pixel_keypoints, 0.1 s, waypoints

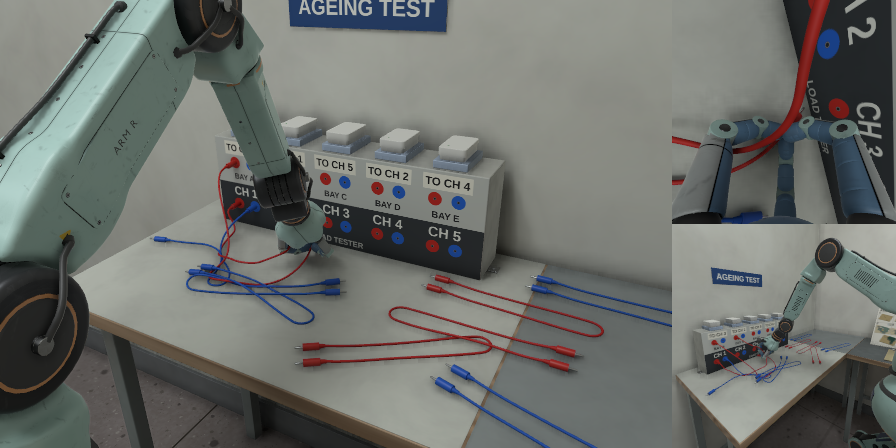R -49 46 1115, 16 45 88, 93 -37 2, 1, tips 0 -8 133, 6 4 130, -7 7 133. Base. Camera 546, -3 -90 -43

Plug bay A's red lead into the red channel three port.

R445456440459499448467496447t500510493i491494493m512490489 B500500500
